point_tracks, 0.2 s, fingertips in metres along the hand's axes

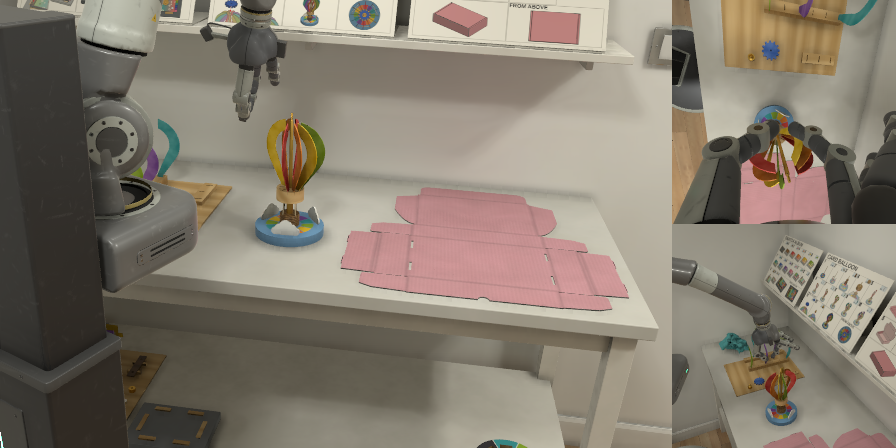R -182 -239 1455, -16 81 57, 15 -55 82, 11, tips 0 -19 176, 30 124 156, 0 16 178, -30 125 157. Base. Camera 666, 5 -91 -41
0: (251.3, 49.6, 1.387)
1: (243.6, 108.5, 1.443)
2: (247.4, 102.2, 1.468)
3 thumb: (0.000, -0.019, 0.176)
4 index: (0.030, 0.124, 0.156)
5 middle: (0.000, 0.016, 0.178)
6 ring: (-0.030, 0.125, 0.157)
base: (0.000, 0.000, 0.000)

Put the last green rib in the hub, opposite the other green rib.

0: (225.3, 62.1, 1.402)
1: (216.5, 119.6, 1.457)
2: (220.8, 113.4, 1.482)
4 index: (0.030, 0.124, 0.157)
6 ring: (-0.030, 0.126, 0.156)
